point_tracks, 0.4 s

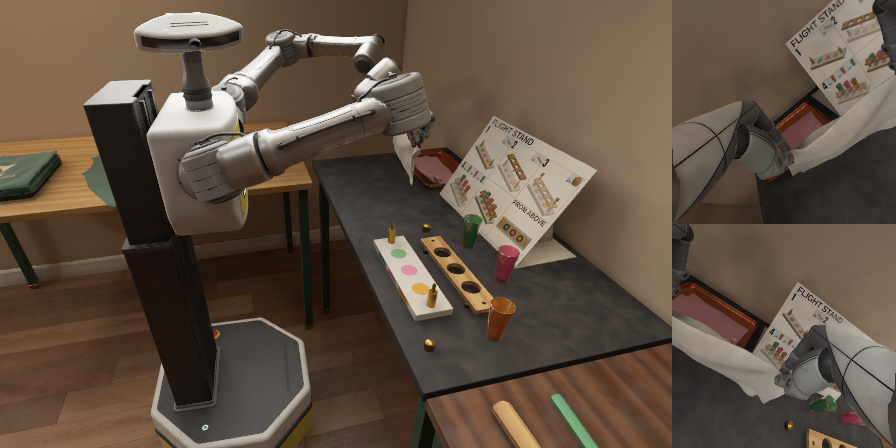R 240 -242 1226, 1 84 55, 99 -9 11, 0, tips 18 48 132, 17 61 137, 7 49 68, -11 46 60. L 209 -351 1396, 1 84 54, -99 9 -12, 0, tips 18 -44 132, 18 -60 134, 7 -49 68, -12 -47 60. Base. Camera 670, 0 -84 -54
0: (418.6, 103.0, 1.160)
1: (411.3, 142.9, 1.225)
2: (417.8, 142.5, 1.227)
3: (0.018, 0.048, 0.132)
4: (0.017, 0.061, 0.137)
5: (0.007, 0.049, 0.068)
6: (-0.011, 0.046, 0.060)
10: (398.5, 85.3, 1.331)
11: (393.0, 121.2, 1.395)
12: (398.7, 120.9, 1.397)
13: (0.018, -0.044, 0.132)
14: (0.018, -0.060, 0.134)
15: (0.007, -0.049, 0.068)
16: (-0.012, -0.047, 0.060)
base: (0.000, 0.000, 0.000)

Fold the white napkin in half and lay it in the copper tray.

0: (419.9, 103.8, 1.166)
1: (412.4, 143.6, 1.229)
2: (418.8, 143.2, 1.232)
3: (0.023, 0.085, 0.110)
4: (0.029, 0.010, 0.105)
5: (0.007, 0.048, 0.068)
10: (399.7, 86.1, 1.336)
11: (394.0, 121.8, 1.400)
12: (399.6, 121.5, 1.402)
13: (0.023, -0.082, 0.111)
14: (0.026, -0.022, 0.111)
15: (0.007, -0.048, 0.068)
16: (-0.011, -0.046, 0.060)
base: (0.064, 0.031, 0.039)
